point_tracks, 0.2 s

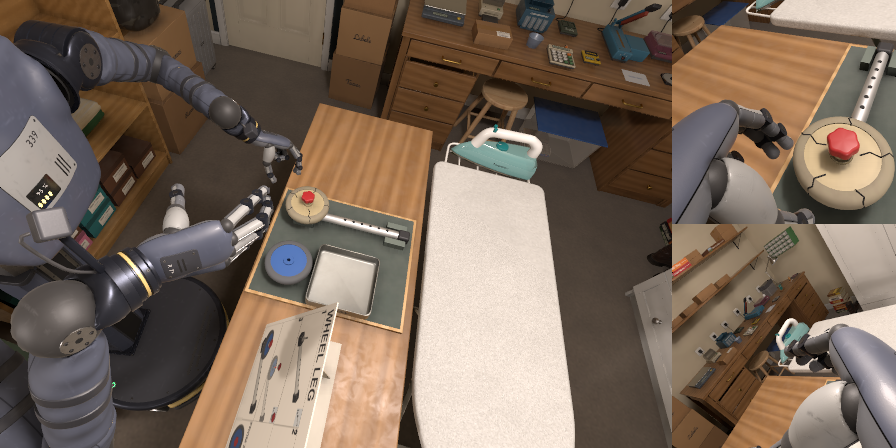R -158 -41 482, 3 -66 75, 100 6 2, 96, tips 15 -12 123, 21 106 124, 4 106 125, -13 107 122, -28 104 102. L -140 -138 966, 13 82 56, -84 39 -38, 56, tips 15 -12 124, 24 -83 125, 6 -82 125, -10 -40 66, -21 -39 60. Camera 888, 11 -54 -83
0: (190.4, 256.8, 0.392)
1: (177.1, 190.2, 0.481)
2: (262.2, 195.4, 0.483)
3: (0.015, -0.012, 0.123)
4: (0.021, 0.106, 0.124)
5: (0.004, 0.106, 0.125)
6: (-0.013, 0.107, 0.122)
7: (-0.028, 0.104, 0.102)
10: (274.1, 130.7, 0.899)
11: (271.6, 177.6, 0.952)
12: (296.2, 168.3, 0.981)
13: (0.015, -0.012, 0.124)
14: (0.024, -0.083, 0.125)
15: (0.006, -0.082, 0.125)
16: (-0.010, -0.040, 0.066)
17: (-0.021, -0.039, 0.060)

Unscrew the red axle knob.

0: (191.0, 257.1, 0.392)
1: (177.2, 190.5, 0.481)
2: (262.3, 195.4, 0.483)
10: (286.1, 137.4, 0.881)
11: (280.8, 182.0, 0.947)
12: (304.2, 172.8, 0.974)
13: (0.015, -0.013, 0.124)
14: (0.024, -0.082, 0.125)
15: (0.006, -0.081, 0.125)
16: (-0.010, -0.041, 0.066)
17: (-0.021, -0.039, 0.059)
